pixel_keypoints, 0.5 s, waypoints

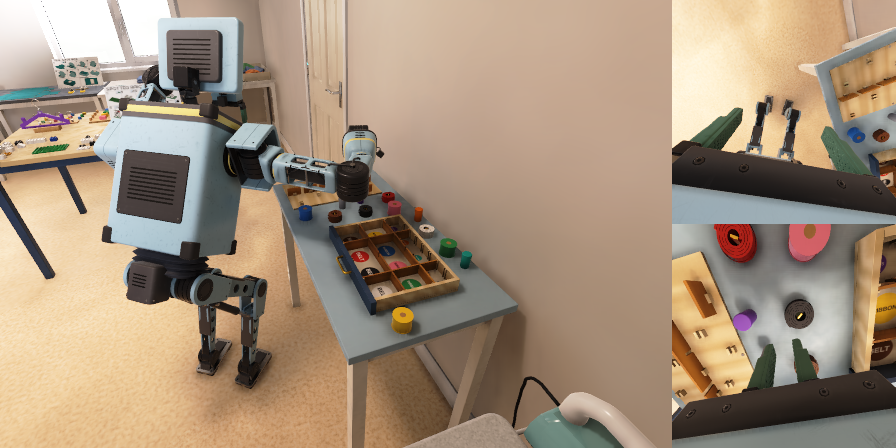R 85 -143 1359, 3 84 54, 32 50 -80, 24. L -423 -409 1416, 2 84 54, 95 15 -27, 110. Base. Camera 720, -2 -84 -54

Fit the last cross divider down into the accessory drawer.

R507379617506415611509421614 L390303500 B500500500
